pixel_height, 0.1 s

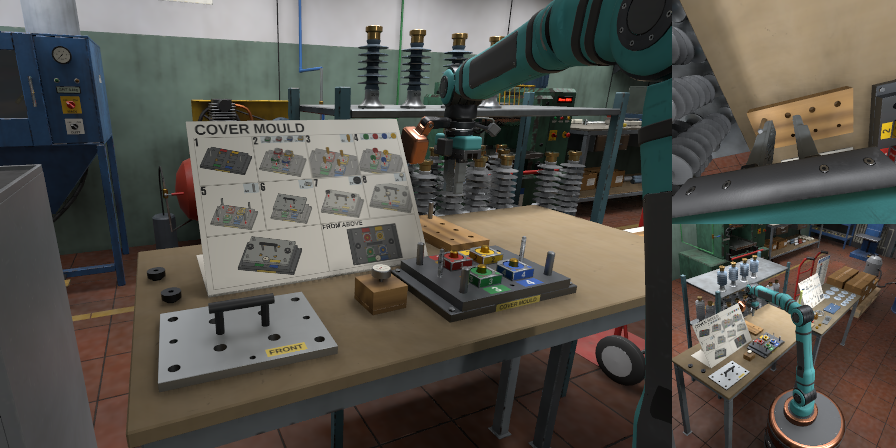R 277 207 963, 0 100 -1, 38 0 -93, 26. Base. Camera 315, 0 30 95, 100 -1 0

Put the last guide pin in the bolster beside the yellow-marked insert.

R435189095501498500500 B500500500
